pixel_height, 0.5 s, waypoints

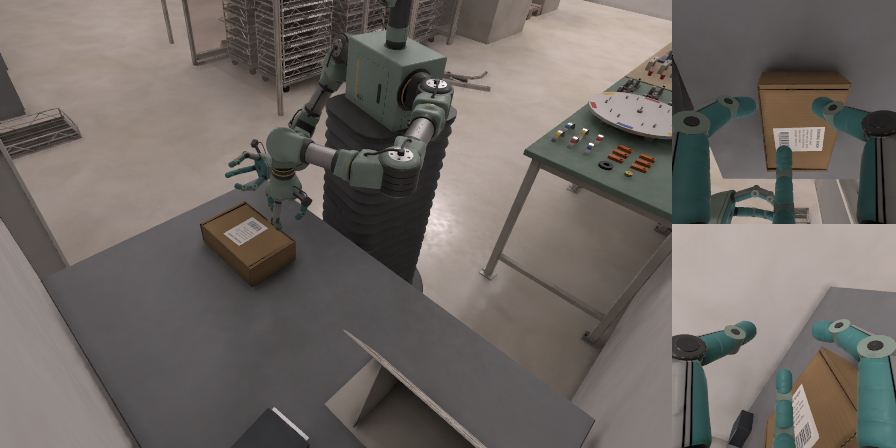R -285 787 1092, -81 -5 -58, -5 100 -3, 59, tips 0 -38 146, 32 19 147, -32 19 146. L -105 764 872, -3 100 3, -26 2 -96, 60, tips 0 38 146, 33 -19 146, -33 -19 146. Base. Camera 976, 3 67 74, 100 -5 0

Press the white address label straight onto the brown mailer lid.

R233174189500500500499t500500500i501500500m501499500 L263219173499500500501t500500500i500500500m500500500 B500500500
